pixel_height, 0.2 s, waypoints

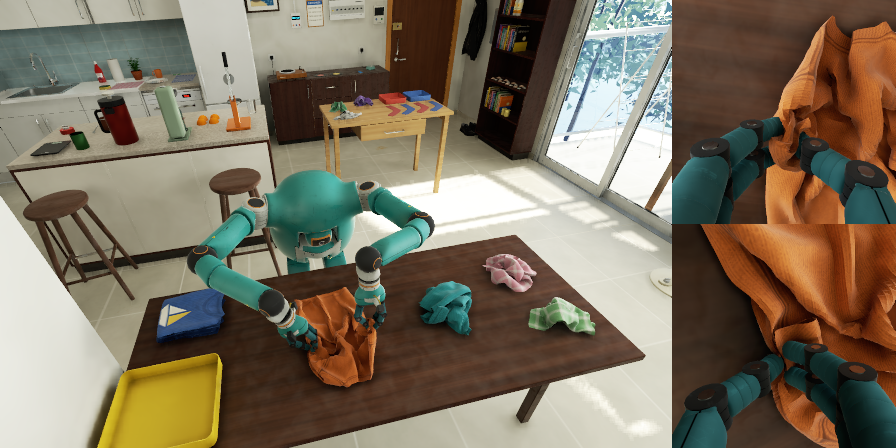R -126 928 660, 35 93 7, 93 -36 5, 0, tips 0 -9 147, 12 7 148, -12 7 148. L 68 854 679, 3 99 -13, -96 0 -28, 0, tips 0 11 146, 12 -7 148, -12 -5 147. Base. Camera 959, -3 58 82, 100 5 0

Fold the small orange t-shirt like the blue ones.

R306345032500499500501t500515493i500488494m500488495 L371322104500499502500t500493497i500506497m500504498 B500500500
